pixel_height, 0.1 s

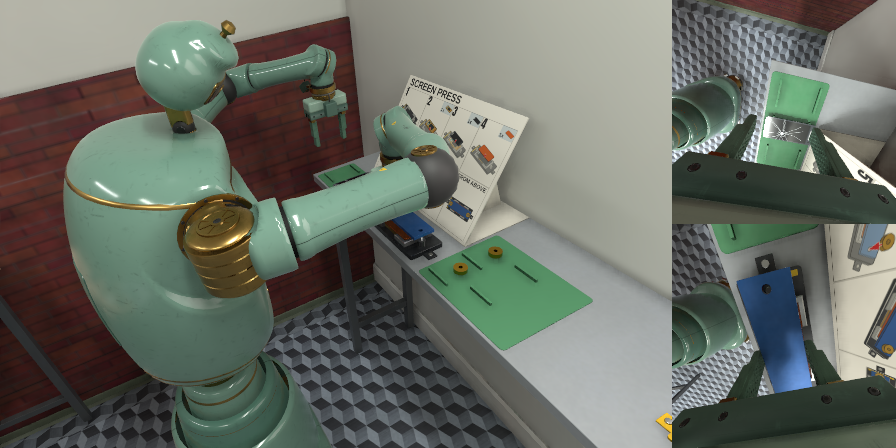R 73 588 883, -1 100 0, 90 1 44, 54. L -84 509 1171, 0 100 0, 90 0 43, 71. Base. Camera 646, -7 57 82, 99 13 0

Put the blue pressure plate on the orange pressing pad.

R398211053500500500490 L329137137 B500500500
